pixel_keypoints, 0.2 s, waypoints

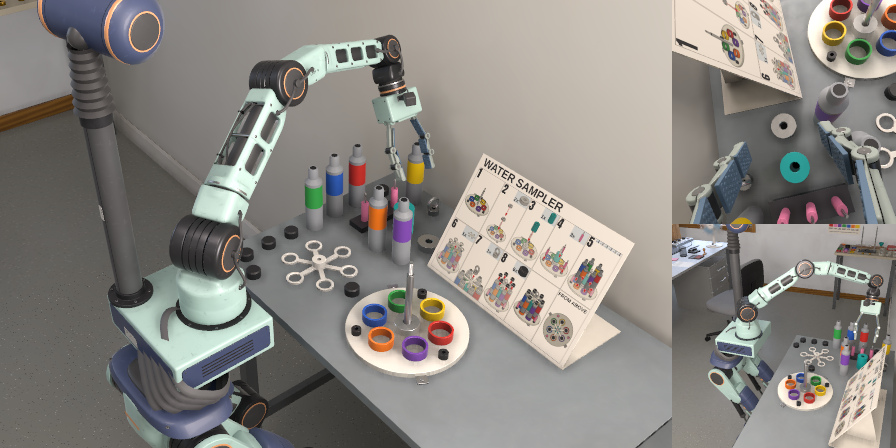R 185 -135 1964, 28 93 23, -78 36 -51, 81. Base. Camera 1264, 0 -81 -59

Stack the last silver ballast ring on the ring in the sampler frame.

R569358517597423512563440517 B500500500
